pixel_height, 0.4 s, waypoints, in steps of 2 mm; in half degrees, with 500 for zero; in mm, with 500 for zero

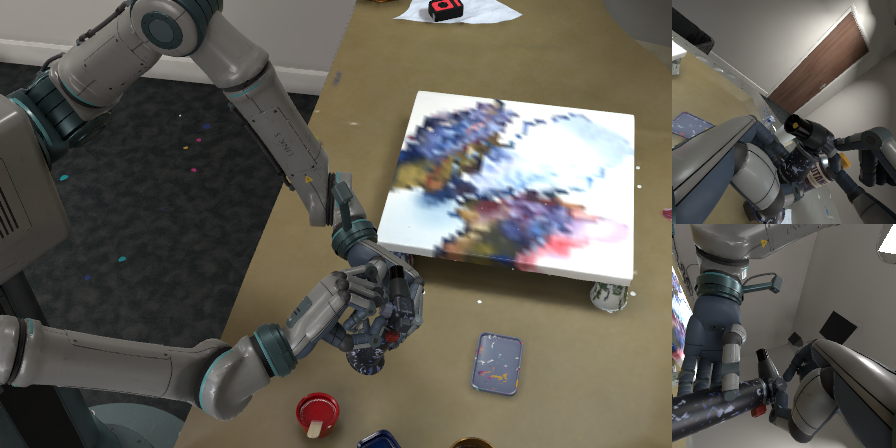R 31 819 634, 93 35 6, 24 -74 63, 0, tips 17 32 106, 20 61 104, 7 33 70, -8 28 64, -17 31 56. L 30 885 652, -16 18 -97, -97 -22 12, 28, tips 15 -16 122, 20 -61 122, 3 -57 123, -13 -54 120, -28 -54 107. Camera 1831, -3 72 69, 100 4 0

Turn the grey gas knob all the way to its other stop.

R391311506500500500521t500487500i498516502m500502513r500502510l500500509 L388331473500500499485t495459484i500519493m502523487r501506498l500500500
